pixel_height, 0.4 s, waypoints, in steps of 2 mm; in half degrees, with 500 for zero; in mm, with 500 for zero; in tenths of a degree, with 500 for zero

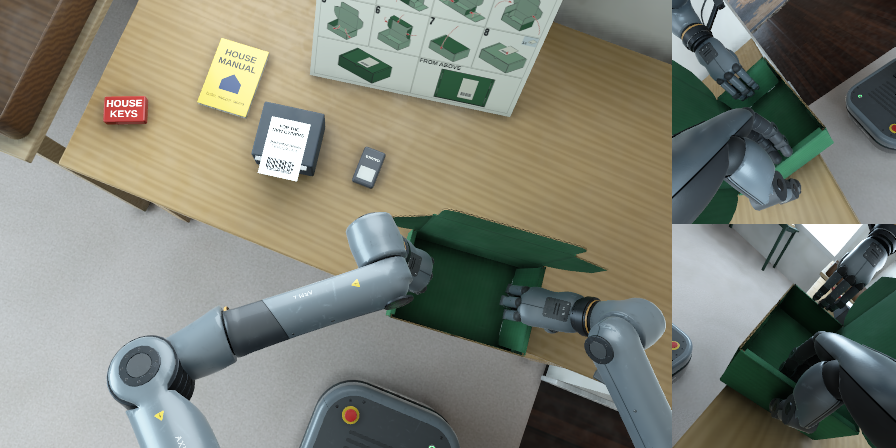R 347 1082 3, 0 100 1, -95 -1 30, 17, tips 17 29 122, 25 63 123, 6 64 123, -14 66 120. L 101 1029 73, -24 97 7, -92 -25 30, 30, tips 17 -23 124, 26 -69 124, 6 -71 125, -15 -70 121. Base. Camera 1888, 0 99 16, 100 0 0

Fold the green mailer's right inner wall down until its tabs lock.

R523313403500500501484t503528489i499488496m500492498r500497500 L391275424500500501514t500500500i503472500m500498500r500501500 B500500501
